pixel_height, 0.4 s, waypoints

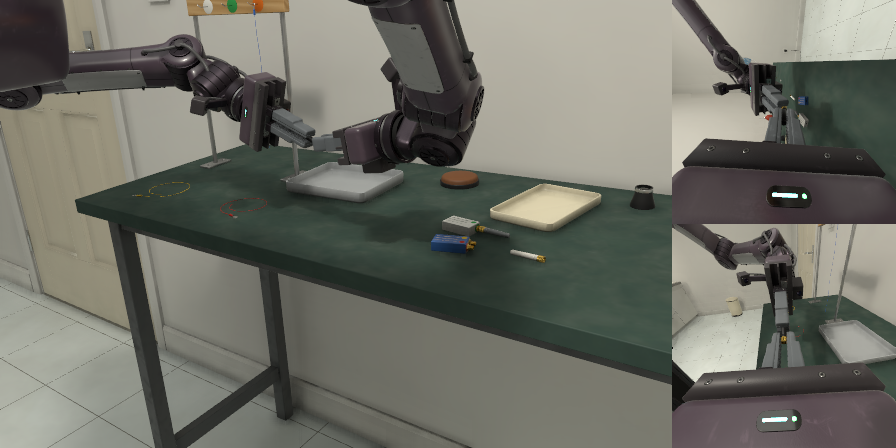R -31 220 918, -72 17 67, 68 0 74, 8. L -62 214 945, 70 31 -64, -23 95 20, 6. Camera 370, -2 35 93, 100 7 0

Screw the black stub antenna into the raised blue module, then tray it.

R324142151500499500540 L304135156500500500494
